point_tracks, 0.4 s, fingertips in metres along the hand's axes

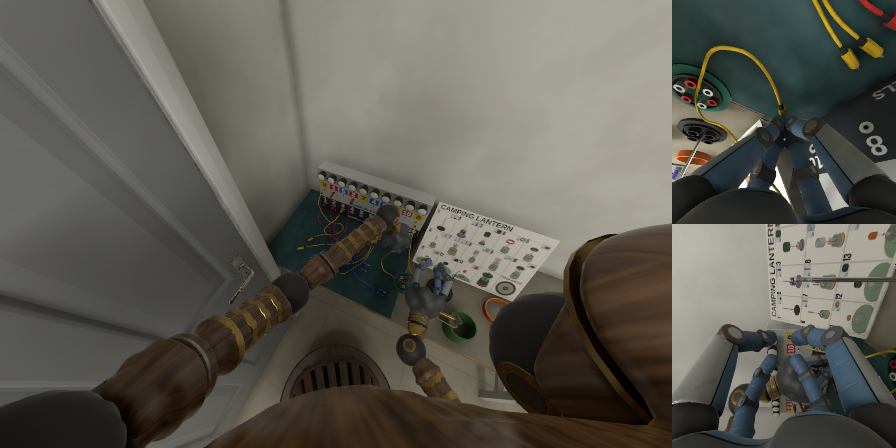R 338 152 788, 44 -73 52, -63 16 76, 36, tips 0 -28 179, 27 0 179, 0 28 179, -27 0 179. L 285 106 1008, 37 48 80, -79 -29 54, 0, tips 0 10 182, 8 -2 183, -2 -9 183, -9 1 183. Base. Head -10 54. Camera 945, 0 -58 -81
0: (423.1, 297.2, 0.725)
1: (439.0, 266.2, 0.766)
2: (423.7, 266.4, 0.809)
3 thumb: (0.000, -0.028, 0.179)
4 index: (0.027, 0.000, 0.179)
5 middle: (0.000, 0.028, 0.179)
6 ring: (-0.027, 0.000, 0.179)
10: (394.1, 235.0, 0.912)
11: (396.3, 245.8, 1.013)
12: (400.5, 247.3, 1.003)
13 thumb: (0.000, 0.010, 0.182)
14 index: (0.008, -0.002, 0.183)
15 middle: (-0.002, -0.009, 0.183)
16 ring: (-0.009, 0.001, 0.183)
base: (0.000, 0.000, 0.000)
head: (-0.183, 0.948)

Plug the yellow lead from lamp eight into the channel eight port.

0: (423.1, 297.2, 0.725)
1: (439.0, 266.2, 0.767)
2: (423.7, 266.4, 0.809)
4 index: (0.028, 0.000, 0.179)
5 middle: (0.000, 0.027, 0.179)
10: (388.2, 233.9, 0.871)
11: (392.8, 246.1, 0.968)
12: (397.4, 246.9, 0.957)
13 thumb: (0.000, -0.029, 0.152)
14 index: (-0.048, 0.000, 0.137)
15 middle: (0.000, 0.048, 0.137)
16 ring: (0.048, 0.000, 0.137)
head: (-0.182, 0.947)
